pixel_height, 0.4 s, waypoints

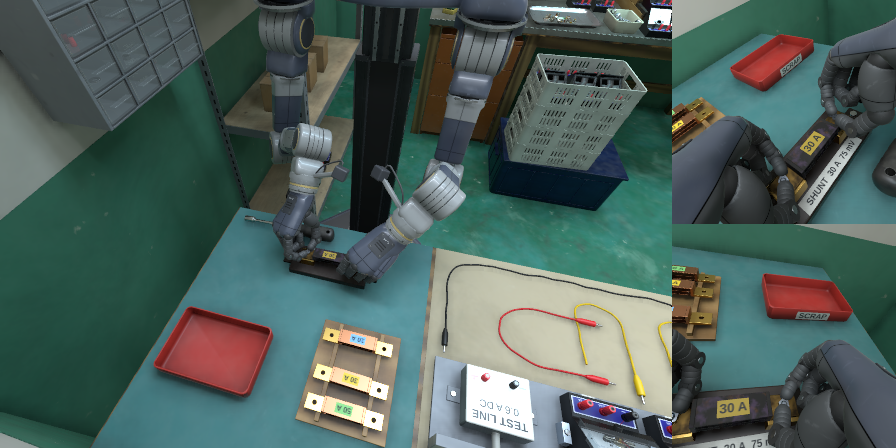R -64 597 415, 27 93 -26, -70 1 -72, 0, tips 18 35 106, 19 56 108, 6 43 72, -10 40 63, -21 39 57. L 30 596 392, -27 93 27, 70 0 71, 0, tips 18 -35 106, 19 -56 108, 6 -43 73, -10 -40 65, -21 -39 59. Base. Camera 633, 0 77 64, 100 0 0

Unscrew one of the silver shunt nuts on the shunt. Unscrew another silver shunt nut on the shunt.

R308253036500415500500t501507497i502492495m500500495r500500496l500500497 L351263037501416499501t500496498i501506497m500500496r500500496l501499496 B500500500
